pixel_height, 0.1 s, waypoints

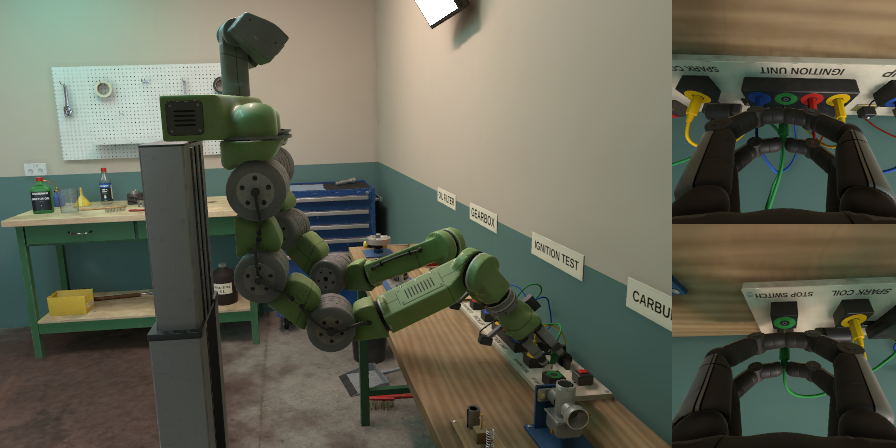R 428 506 1050, 64 77 5, -7 0 100, 0, tips 18 -3 130, 18 6 130, -18 9 130, -18 -9 130. L 410 507 1265, 64 77 5, -8 0 100, 0, tips 18 4 131, 18 -5 131, -18 -9 131, -18 9 131. Base. Camera 585, -1 20 98, 100 3 0

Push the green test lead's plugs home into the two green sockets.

R548355079t500524477i500465463m500466466r500534466 L508317079t500476476i500536462m500535465r500465465 B500500500
